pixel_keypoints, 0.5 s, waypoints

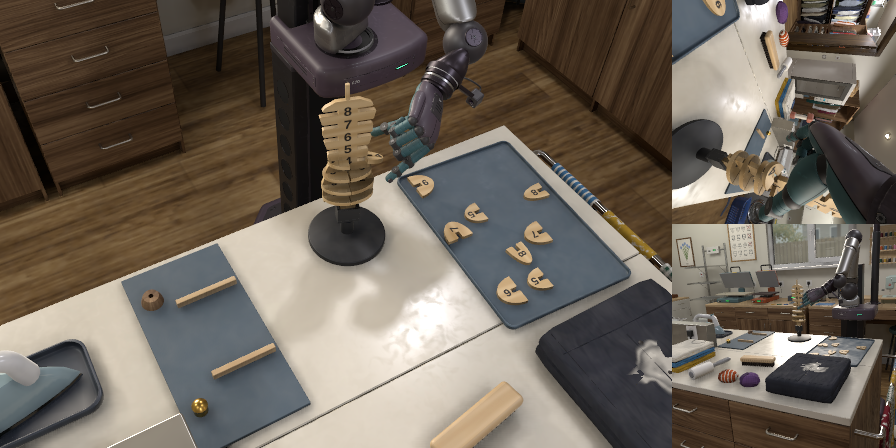R 84 -122 1245, -81 48 33, 18 75 -64, 70, tips 15 -12 123, 15 104 124, 6 43 74, -10 40 66, -22 39 59. Base. Camera 1950, 1 -66 -75

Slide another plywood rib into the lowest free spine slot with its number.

R605316524536358490568406493t500499500i500502500m500500500r500501499l501500499 B500500500
